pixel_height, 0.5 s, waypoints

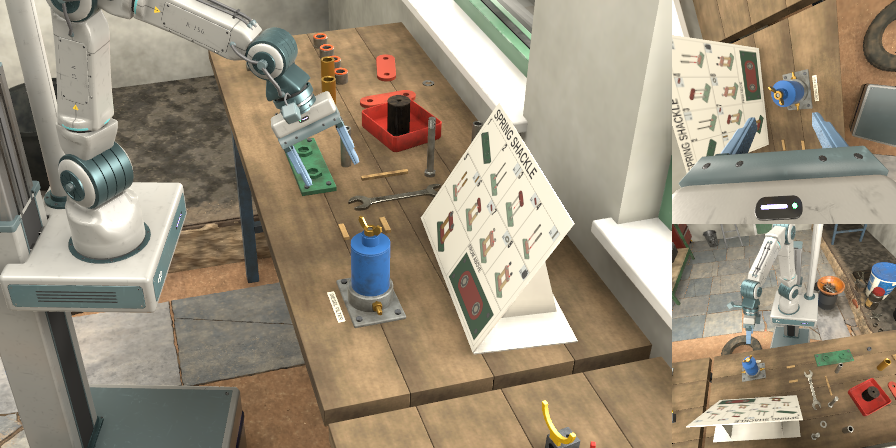R -31 843 1362, 40 91 -13, -91 38 -15, 80. Base. Camera 1129, -1 58 82, 100 2 0

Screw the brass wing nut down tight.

done
